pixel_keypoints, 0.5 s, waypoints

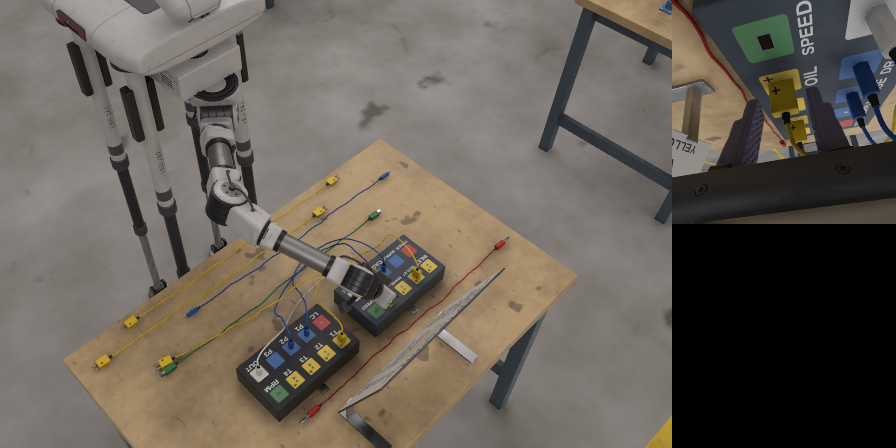R 134 185 1864, 38 24 89, -70 -56 45, 39. Base. Camera 1649, 1 -64 -77

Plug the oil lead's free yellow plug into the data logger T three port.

R514573453538596456524579455 B500500500
